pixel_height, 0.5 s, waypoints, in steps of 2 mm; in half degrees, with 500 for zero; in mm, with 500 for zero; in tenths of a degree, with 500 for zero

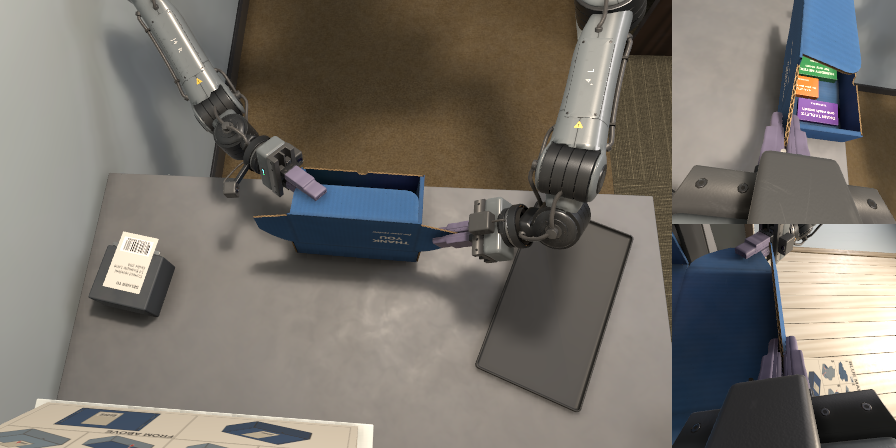R -85 886 379, 74 -16 -65, 3 -96 27, 6. L 132 933 312, -75 65 10, 13 -1 99, 6. Base. Camera 1903, -5 94 34, 100 6 0

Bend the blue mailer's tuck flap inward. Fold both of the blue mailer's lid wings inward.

R317201500446501507494 L442236485501500501494 B500500500
